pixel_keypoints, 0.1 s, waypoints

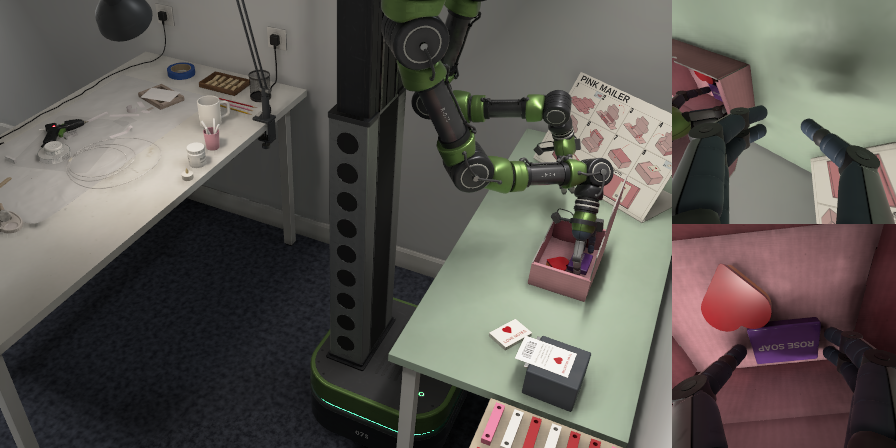R 646 92 1906, 14 81 57, 47 -56 68, 85, tips 0 -51 146, 12 52 147, -12 52 147. L 660 -105 2051, 14 99 10, 42 -15 89, 37, tips 0 28 145, 12 -26 147, -12 -27 147. Base. Camera 2052, 0 -80 -60

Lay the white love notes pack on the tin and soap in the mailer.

R746488496738566491750523500t500486500i500512499m500513499 L726380499732442499729445499t500500500i500500500m500500500 B500500500
